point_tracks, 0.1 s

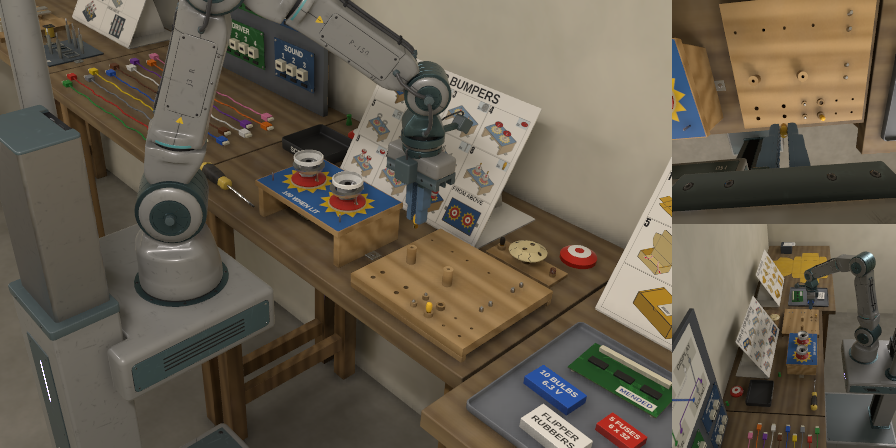R 137 -17 1299, -1 85 53, 65 40 -64, 9. Base. Camera 821, 1 -85 -53
0: (420.9, 148.8, 1.236)
1: (410.0, 209.5, 1.309)
2: (422.3, 216.3, 1.290)
base: (0.000, 0.000, 0.000)

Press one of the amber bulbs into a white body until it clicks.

0: (401.5, 134.4, 1.269)
1: (393.4, 195.3, 1.339)
2: (401.8, 199.8, 1.326)
